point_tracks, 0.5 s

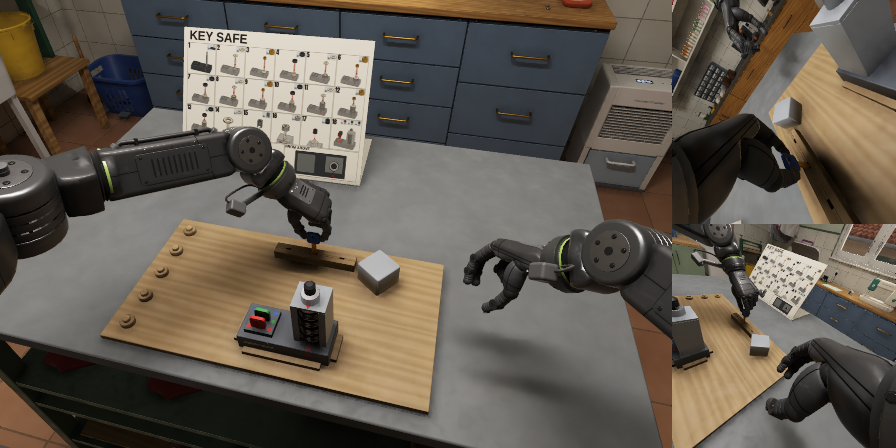R 197 92 624, -39 72 57, -19 -67 71, 34, tips 12 16 104, 20 63 105, 5 63 105, -8 34 55, -18 33 50. L -39 20 797, 5 60 80, -97 -17 18, 10, tips 13 -23 105, 13 -54 105, 5 -37 55, -8 -34 50, -18 -33 45. Base. Camera 638, -1 -73 -69
0: (536.8, 228.0, 0.555)
1: (488.3, 306.7, 0.605)
2: (471.8, 275.7, 0.643)
3: (0.012, 0.016, 0.104)
4: (0.020, 0.063, 0.105)
5: (0.005, 0.063, 0.105)
6: (-0.008, 0.034, 0.055)
7: (-0.018, 0.033, 0.050)
10: (305.9, 189.1, 0.701)
11: (304.3, 233.1, 0.800)
12: (320.9, 236.0, 0.794)
13: (0.013, -0.023, 0.105)
14: (0.013, -0.054, 0.105)
15: (0.005, -0.037, 0.055)
16: (-0.008, -0.034, 0.050)
17: (-0.018, -0.033, 0.045)
base: (0.000, 0.000, 0.000)

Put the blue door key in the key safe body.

0: (536.7, 228.0, 0.555)
1: (488.2, 306.7, 0.604)
2: (471.8, 275.8, 0.643)
7: (-0.018, 0.033, 0.049)
10: (286.8, 191.7, 0.644)
11: (290.6, 239.3, 0.742)
12: (302.4, 241.4, 0.738)
13: (0.014, -0.038, 0.100)
14: (0.015, -0.040, 0.101)
15: (0.005, -0.038, 0.053)
16: (-0.008, -0.034, 0.048)
17: (-0.018, -0.034, 0.043)
